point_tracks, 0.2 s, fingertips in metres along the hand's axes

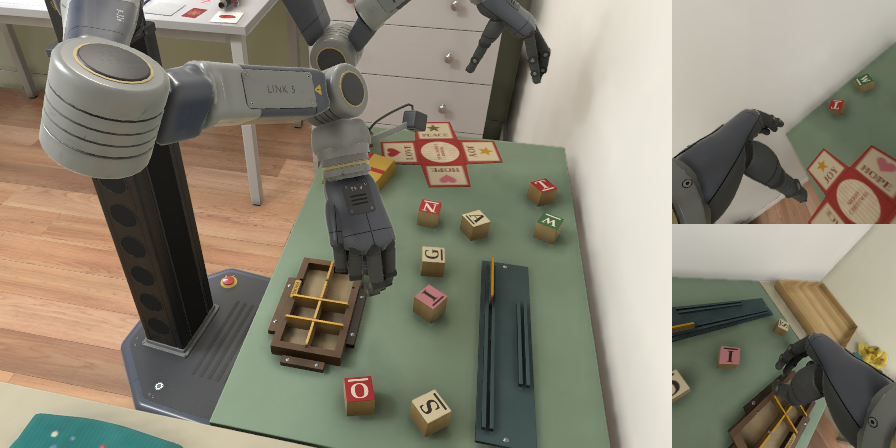R 47 67 751, 3 77 64, 27 61 -75, 17, tips 15 31 124, 24 62 125, 6 62 125, -10 41 66, -22 39 59. L 304 -276 1027, 0 76 65, -95 -21 25, 96, tips 15 12 123, 21 -106 124, 4 -106 125, -13 -107 122, -28 -104 102. Base. Camera 626, -1 -76 -65
0: (371.6, 201.7, 0.675)
1: (366.3, 264.6, 0.765)
2: (375.1, 283.3, 0.738)
3 thumb: (0.015, 0.031, 0.124)
4 index: (0.024, 0.062, 0.125)
5 middle: (0.006, 0.062, 0.125)
6 ring: (-0.010, 0.041, 0.066)
7 little: (-0.022, 0.039, 0.059)
10: (516.5, 2.9, 0.949)
11: (470.8, 65.8, 1.041)
12: (536.2, 74.7, 1.012)
13 thumb: (0.015, 0.012, 0.123)
14 index: (0.021, -0.106, 0.124)
15 middle: (0.004, -0.106, 0.125)
16 ring: (-0.013, -0.107, 0.122)
17 little: (-0.028, -0.104, 0.102)
base: (0.000, 0.000, 0.000)

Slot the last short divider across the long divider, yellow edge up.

0: (394.6, 198.3, 0.679)
1: (384.6, 261.5, 0.769)
2: (398.2, 278.9, 0.743)
5 middle: (0.006, 0.063, 0.125)
7 little: (-0.021, 0.039, 0.059)
10: (516.4, 3.0, 0.949)
11: (470.7, 65.9, 1.041)
12: (536.2, 74.8, 1.012)
